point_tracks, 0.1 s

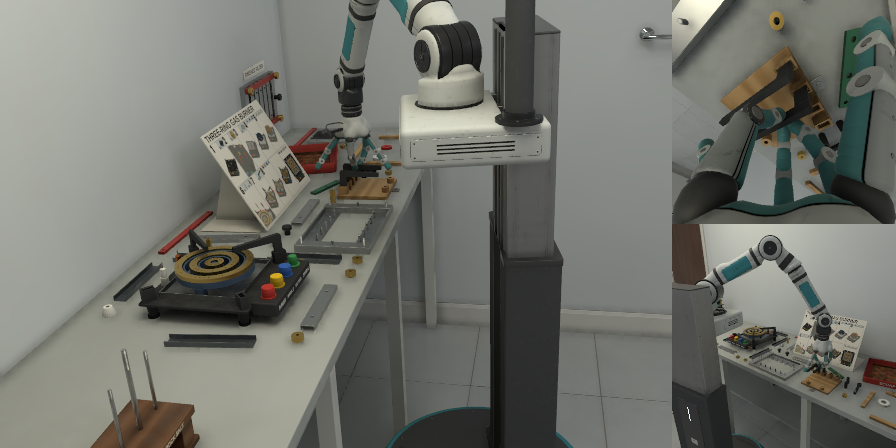R 58 -174 2153, 8 92 37, 25 -38 89, 4, tips 0 -10 146, 105 -34 136, 6 8 146, -6 8 146, -103 -33 138. Base. Camera 735, -8 -92 -37
0: (351.8, 123.9, 2.109)
1: (353.9, 165.1, 2.143)
2: (355.8, 162.5, 2.164)
3: (0.000, -0.010, 0.146)
4: (0.105, -0.034, 0.136)
5: (0.006, 0.008, 0.146)
6: (-0.006, 0.008, 0.146)
7: (-0.103, -0.033, 0.138)
base: (0.000, 0.000, 0.000)

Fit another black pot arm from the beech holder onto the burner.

0: (350.9, 114.7, 2.098)
1: (353.3, 156.0, 2.134)
2: (354.8, 154.0, 2.152)
3: (0.000, 0.008, 0.134)
4: (0.099, -0.032, 0.140)
5: (-0.005, -0.007, 0.135)
6: (0.004, -0.005, 0.136)
7: (-0.100, -0.032, 0.140)
